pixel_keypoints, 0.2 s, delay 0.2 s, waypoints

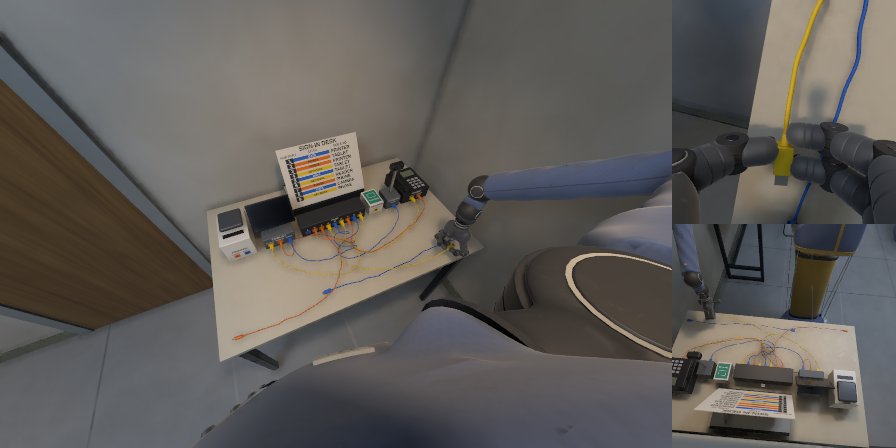R 517 115 1032, 9 64 77, -54 -62 57, 7, tips 0 -16 158, 15 11 158, -15 16 159. Base. Camera 938, -1 -61 -79

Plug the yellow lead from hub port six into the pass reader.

R618507490611533495608530488t500515491i500488494m500487493 B500500500
